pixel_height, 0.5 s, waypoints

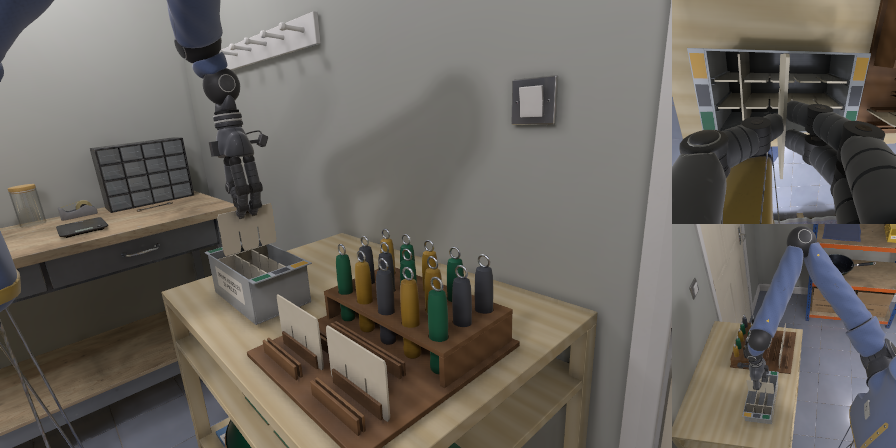R -227 209 906, 4 100 -7, 57 -8 -82, 0, tips 0 -10 176, 15 9 178, -15 9 177. Base. Camera 432, -3 28 96, 100 10 0

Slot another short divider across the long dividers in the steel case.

R242206222501496501500t500521489i500483492m500484493 B500501500
